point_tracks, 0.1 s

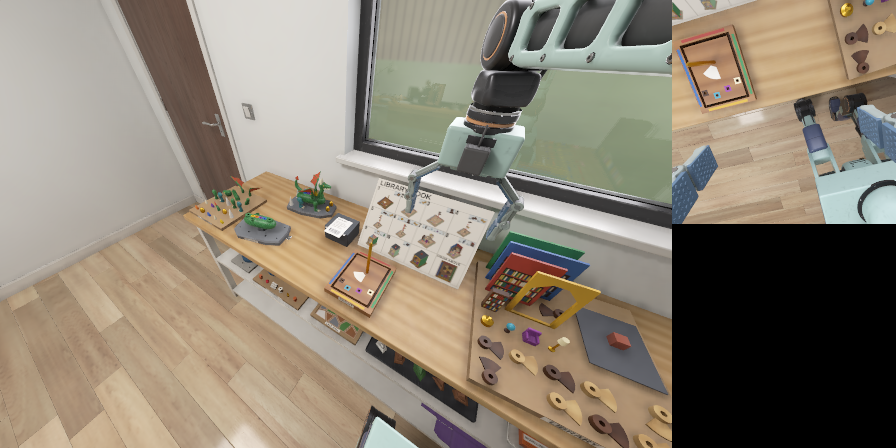R 218 -3 441, 0 76 65, 84 35 -41, 138. Base. Head 33 40. Camera 1500, 0 -76 -65
0: (469.6, 164.7, 0.363)
1: (406.8, 208.4, 0.473)
2: (491.1, 236.5, 0.408)
base: (0.000, 0.000, 0.000)
head: (0.572, 0.706)

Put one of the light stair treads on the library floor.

0: (469.6, 164.7, 0.362)
1: (406.6, 208.4, 0.472)
2: (491.2, 236.7, 0.407)
base: (0.039, -0.001, 0.001)
